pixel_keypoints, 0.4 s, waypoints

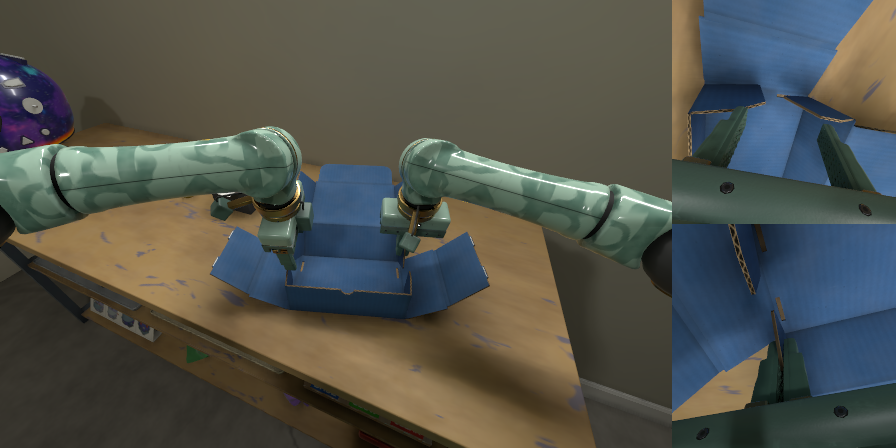R 135 50 554, 0 63 77, -99 -8 6, 3. L -78 40 509, 4 56 83, 9 -83 56, 69. Base. Head 0 40. Camera 453, 0 -77 -64

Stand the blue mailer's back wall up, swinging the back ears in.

R581549426570556485561555484 L447470537462508524452569502 B500500500 E499500
